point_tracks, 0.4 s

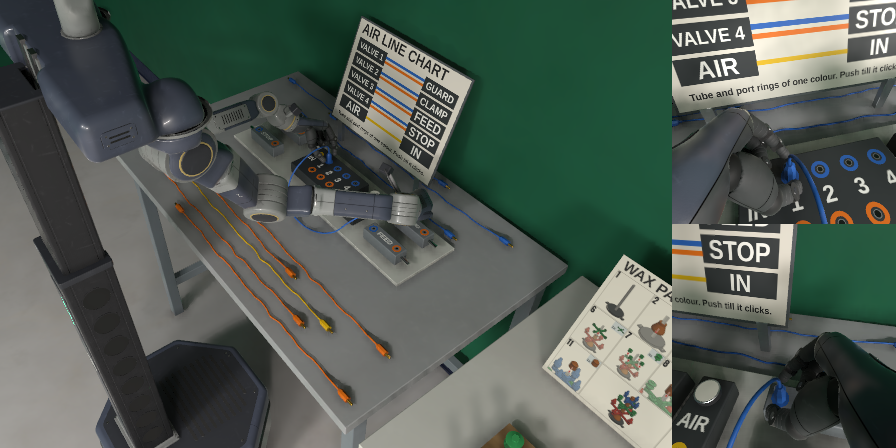R 171 -43 1566, -32 23 92, 84 -38 38, 16, tips 15 25 124, 15 69 126, 7 44 71, -10 41 64, -21 39 58. L -22 -198 1723, 40 86 31, -73 51 -46, 15, tips 15 -26 124, 15 -69 125, 7 -44 70, -10 -41 64, -22 -40 57. Base. Camera 1980, 1 -72 -70
0: (421.7, 194.0, 1.456)
1: (395.3, 209.2, 1.559)
2: (406.5, 204.0, 1.573)
3: (0.015, 0.025, 0.124)
4: (0.015, 0.069, 0.126)
5: (0.007, 0.044, 0.071)
6: (-0.010, 0.041, 0.064)
7: (-0.021, 0.039, 0.058)
10: (309.9, 115.1, 1.685)
11: (322.7, 156.5, 1.715)
12: (331.8, 150.9, 1.731)
13: (0.015, -0.026, 0.124)
14: (0.015, -0.069, 0.125)
15: (0.007, -0.044, 0.070)
16: (-0.010, -0.041, 0.064)
17: (-0.022, -0.040, 0.057)
base: (0.000, 0.000, 0.000)

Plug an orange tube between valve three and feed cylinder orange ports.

0: (422.5, 182.0, 1.431)
1: (397.8, 202.4, 1.533)
2: (409.2, 197.2, 1.547)
5: (0.007, 0.044, 0.074)
6: (-0.010, 0.041, 0.066)
7: (-0.021, 0.039, 0.059)
10: (310.5, 105.8, 1.660)
11: (321.1, 148.1, 1.698)
12: (330.6, 142.4, 1.715)
14: (0.015, -0.068, 0.125)
15: (0.006, -0.043, 0.073)
16: (-0.010, -0.041, 0.065)
17: (-0.022, -0.040, 0.058)
